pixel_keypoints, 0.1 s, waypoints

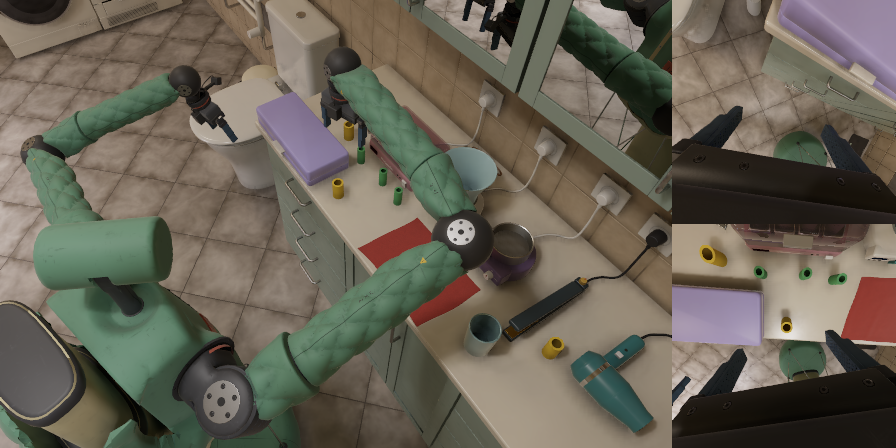R 22 -246 1323, 3 58 81, 75 52 -40, 110. L -356 -292 1562, 33 53 78, 66 46 -59, 110. Base. Camera 1990, -3 -58 -81

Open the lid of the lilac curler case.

R506309499489346499526378499 L377323496409374497386353496 B500501501
